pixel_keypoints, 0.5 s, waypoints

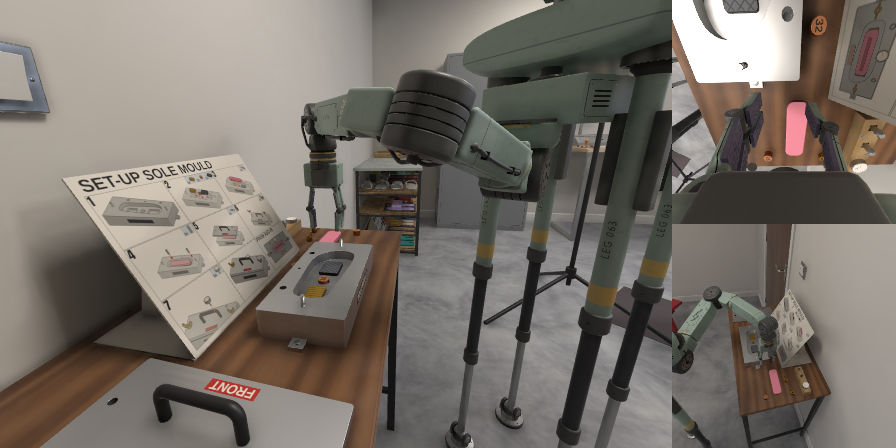R -25 -6 755, 4 96 29, -96 -4 27, 56. Base. Camera 1109, -4 -96 -29

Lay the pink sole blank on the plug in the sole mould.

R490440647505502643479500640 B500500500
